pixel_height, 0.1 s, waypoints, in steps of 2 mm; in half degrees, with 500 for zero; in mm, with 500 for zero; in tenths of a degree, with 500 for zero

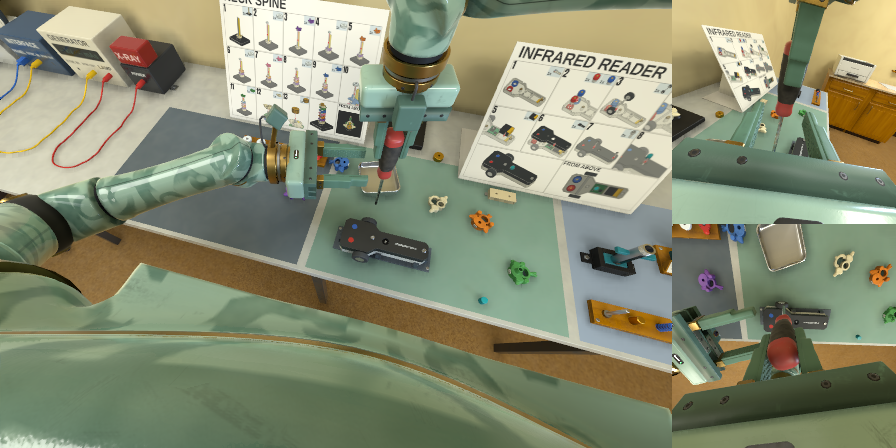R 86 310 286, 0 100 -1, 100 0 0, 28. L 40 354 288, 100 7 1, 1 2 -100, 50. Base. Camera 1362, 0 90 45, 100 0 0

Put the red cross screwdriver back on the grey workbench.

R390147526500500500472 L383166503500500500500 B500500500
